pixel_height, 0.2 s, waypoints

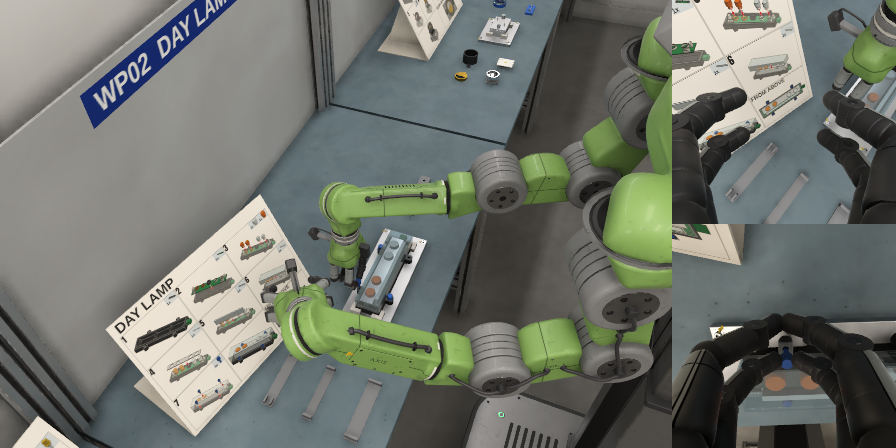R -22 1109 851, 2 100 2, 41 -3 91, 0, tips 18 -6 146, 18 5 146, -18 14 146, -18 -9 146. L -124 932 679, -20 65 74, 97 0 26, 60, tips 18 38 147, 18 -38 147, -18 -38 146, -18 38 146. Base. Camera 1172, -4 74 68, 100 5 0

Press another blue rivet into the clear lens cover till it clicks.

R350278060501500502500t500508496i500487493m500483493r500515494 L294293240500500500501t500500500i500500500m500500500r500500500 B500500500
